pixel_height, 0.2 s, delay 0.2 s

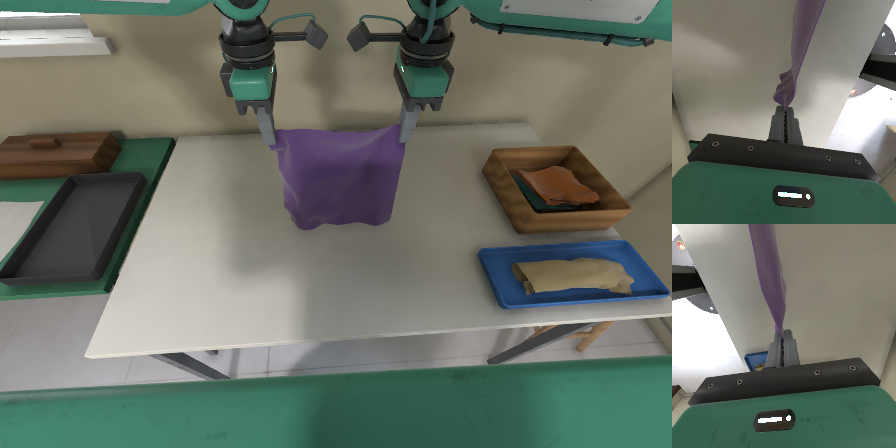R 119 294 417, -1 100 -1, -6 1 100, 2. L -114 291 408, 1 100 0, 6 0 -100, 2. Head -3 53. Camera 573, 0 80 60, 100 0 0

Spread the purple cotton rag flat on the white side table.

R397113277500500500498 L271115280500500500499
